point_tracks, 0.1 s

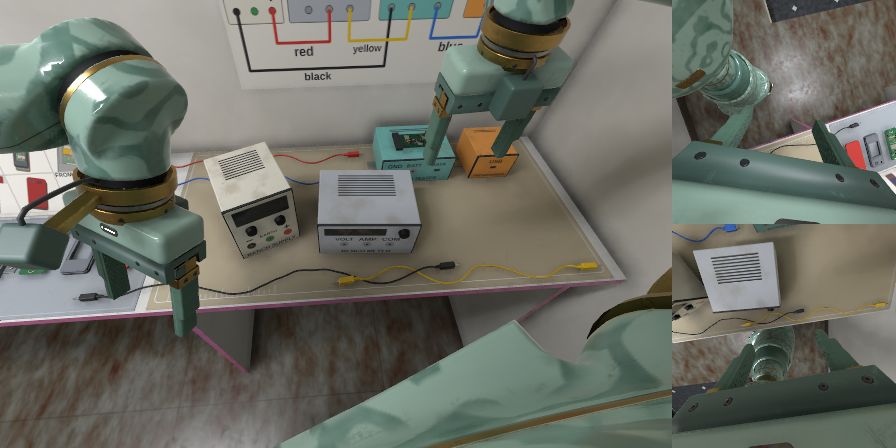R 166 -95 389, 0 56 83, 99 -12 8, 83. L -196 84 323, -19 84 51, -91 -35 23, 83. Base. Head -25 54. Camera 1368, 0 -59 -81
0: (509.6, 52.1, 0.290)
1: (426.1, 152.7, 0.385)
2: (503.4, 144.7, 0.393)
10: (132.8, 203.5, 0.261)
11: (113.6, 282.8, 0.335)
12: (188.3, 322.9, 0.311)
base: (0.000, 0.000, 0.000)
head: (-0.436, 0.937)

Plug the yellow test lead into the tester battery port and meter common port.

0: (507.0, 74.3, 0.327)
1: (431.5, 155.5, 0.429)
2: (502.7, 156.2, 0.427)
10: (175.2, 220.2, 0.282)
11: (149.3, 285.9, 0.359)
12: (212.7, 329.9, 0.332)
